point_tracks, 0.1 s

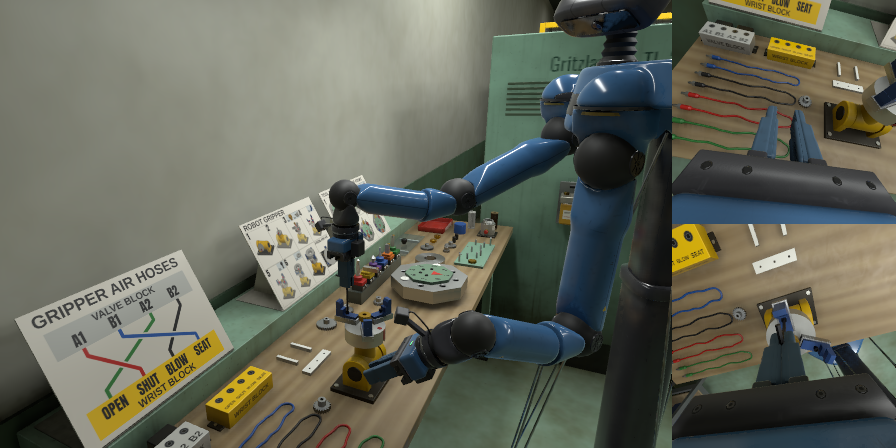R 27 145 1142, 3 96 29, 56 -25 79, 4. L 76 294 898, -72 46 51, 43 -27 86, 20. Base. Camera 1542, -3 -96 -29
0: (344.6, 235.4, 1.107)
1: (343.0, 282.3, 1.132)
2: (348.3, 278.8, 1.151)
10: (423.3, 351.6, 0.837)
11: (377.0, 365.5, 0.915)
12: (369.8, 376.6, 0.881)
base: (0.000, 0.000, 0.000)

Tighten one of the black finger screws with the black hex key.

0: (344.8, 237.5, 1.109)
1: (344.2, 284.0, 1.134)
2: (347.1, 281.0, 1.152)
10: (423.3, 351.7, 0.837)
11: (376.9, 365.5, 0.915)
12: (369.8, 376.6, 0.881)
